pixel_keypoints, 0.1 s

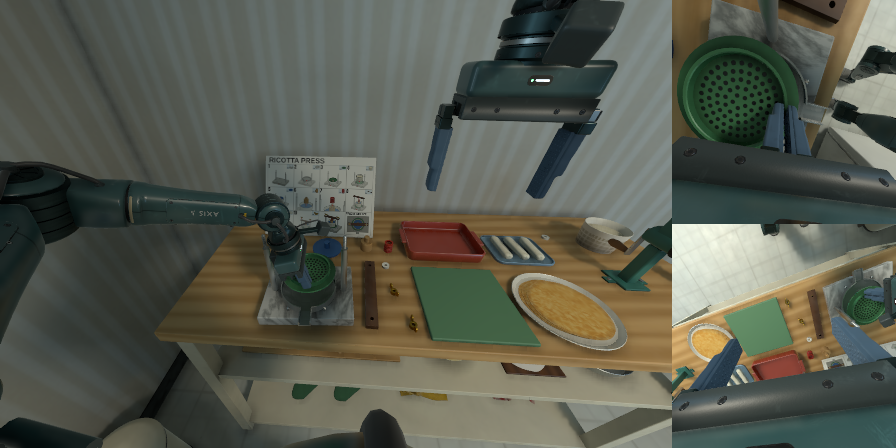R 182 -51 275, 0 82 57, -99 -9 14, 110. L -73 142 550, 25 79 56, 2 58 -82, 4. Base. Head 10 34. Camera 1394, 0 -83 -56

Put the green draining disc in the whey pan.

R694257500 L449544490467601494468593484 B500500500
